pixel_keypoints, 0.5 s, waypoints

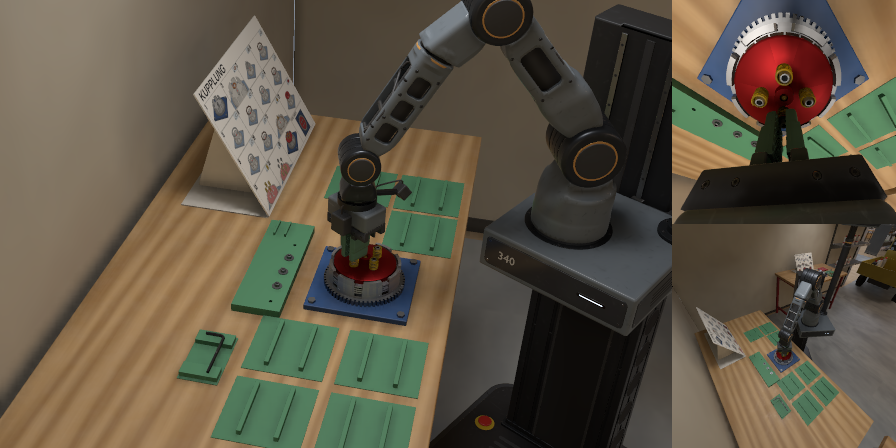R 34 46 1699, -3 83 56, 69 42 -58, 9. Base. Camera 1088, 4 -83 -56

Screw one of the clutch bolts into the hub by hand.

R520453500516531500519542499 B500500500
